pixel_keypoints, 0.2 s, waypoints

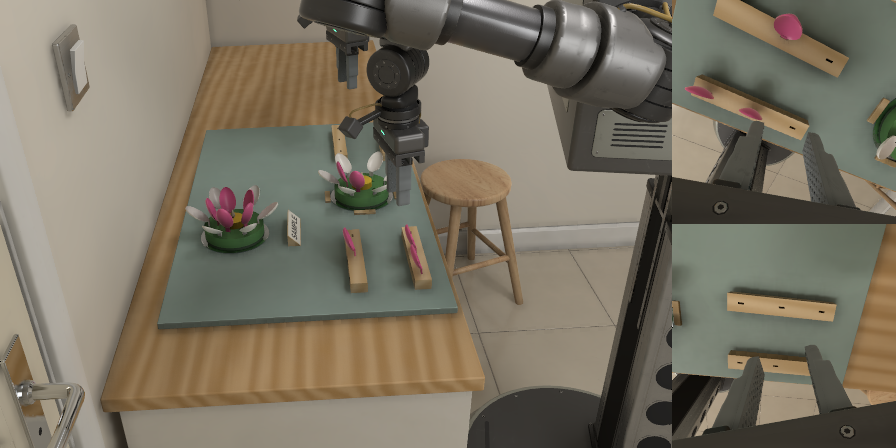R 24 -304 1509, 3 86 51, -38 -47 80, 38. L 100 -53 1159, 4 85 53, -26 -50 83, 37. Base. Camera 679, -3 -86 -51

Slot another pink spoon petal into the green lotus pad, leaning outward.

R509198500 L569370484567461485571487483 B500500500
